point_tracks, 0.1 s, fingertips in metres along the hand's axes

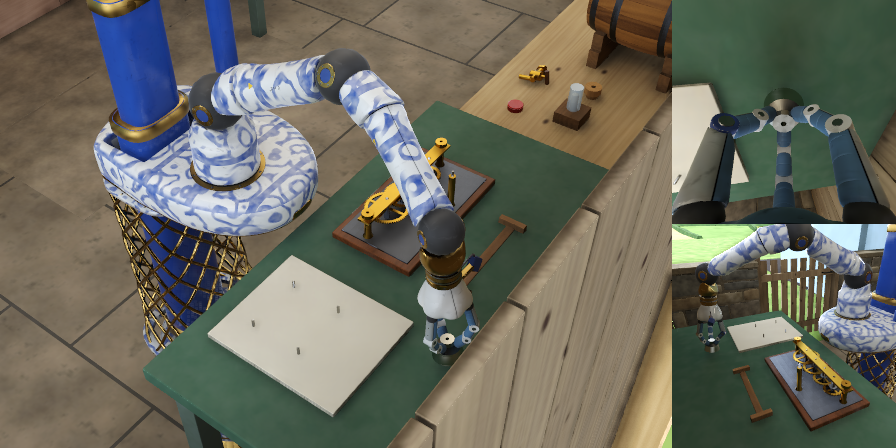R 197 204 1500, 12 76 64, 33 58 -75, 20, tips 0 -18 146, 15 9 147, -15 9 147. Base. Camera 2094, -4 -71 -70
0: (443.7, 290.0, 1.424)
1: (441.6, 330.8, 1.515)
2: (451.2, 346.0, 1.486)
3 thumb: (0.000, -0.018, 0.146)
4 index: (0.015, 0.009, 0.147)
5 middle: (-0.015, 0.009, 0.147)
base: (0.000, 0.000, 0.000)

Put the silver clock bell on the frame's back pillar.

0: (436.8, 262.9, 1.449)
1: (444.0, 311.3, 1.526)
2: (450.5, 319.0, 1.506)
3 thumb: (0.000, -0.005, 0.141)
4 index: (-0.001, 0.000, 0.137)
5 middle: (0.002, -0.001, 0.137)
